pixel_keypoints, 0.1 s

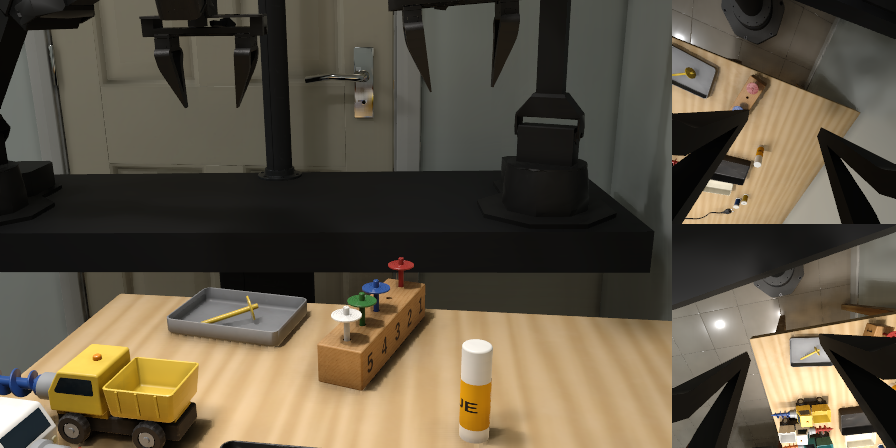R -159 -160 889, 2 95 31, 99 1 -10, 66. L 137 -160 766, 8 96 25, 99 -6 -8, 66. Camera 349, -2 -96 -29

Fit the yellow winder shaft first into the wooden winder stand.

R366175504340321505406322505 L615126501656281503583290499
